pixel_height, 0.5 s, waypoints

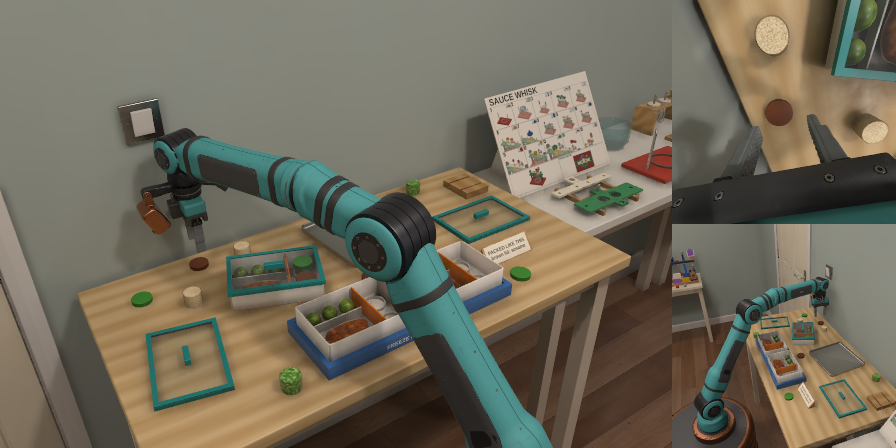R -352 736 1195, 1 100 1, 47 0 -88, 56. Base. Camera 812, -2 51 86, 100 4 0

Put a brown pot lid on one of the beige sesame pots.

R192244058500494501500 B500500500
